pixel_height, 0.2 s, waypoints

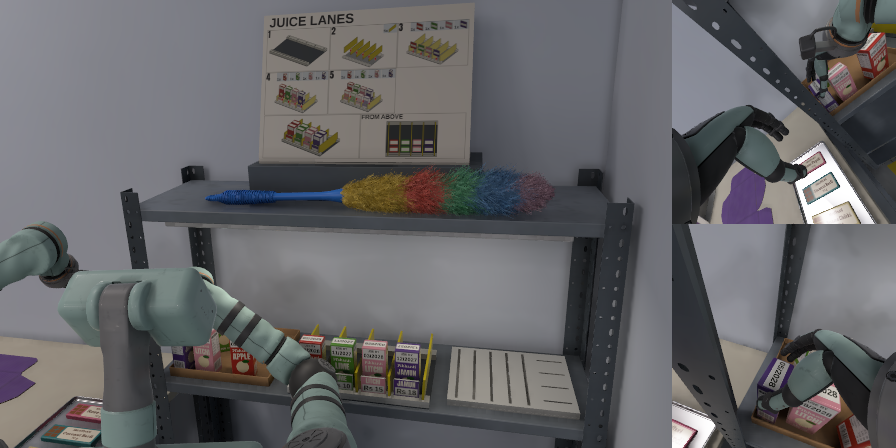R -362 551 1103, -55 81 20, 34 0 94, 64, tips 13 1 104, 18 77 105, 3 77 105. L -487 460 967, 0 100 0, -12 0 -99, 48, tips 12 -9 104, 17 -70 105, 4 -70 105. Base. Camera 648, -1 29 96, 100 4 0

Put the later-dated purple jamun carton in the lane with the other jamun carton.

R182329084500500500500i500500500m500500500 L092317187500500500501t500500500i500500500 B500500500
